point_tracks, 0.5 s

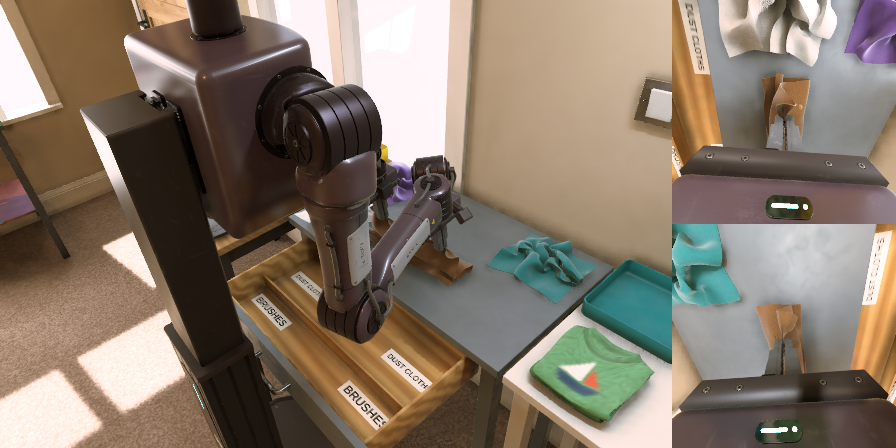R 239 46 1117, 23 71 66, -76 56 -34, 3. L 118 -26 1237, 23 72 66, 76 -56 34, 3. Base. Camera 1613, -10 -80 -59
0: (434.3, 204.5, 1.037)
1: (442.8, 240.3, 1.120)
2: (436.0, 246.0, 1.113)
10: (372.8, 175.7, 1.158)
11: (384.6, 210.1, 1.241)
12: (378.1, 215.1, 1.233)
base: (0.000, 0.000, 0.000)

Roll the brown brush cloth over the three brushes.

0: (443.8, 191.4, 1.038)
1: (454.0, 225.8, 1.123)
2: (447.0, 232.2, 1.116)
10: (382.3, 163.1, 1.159)
11: (395.7, 196.2, 1.244)
12: (389.1, 201.8, 1.237)
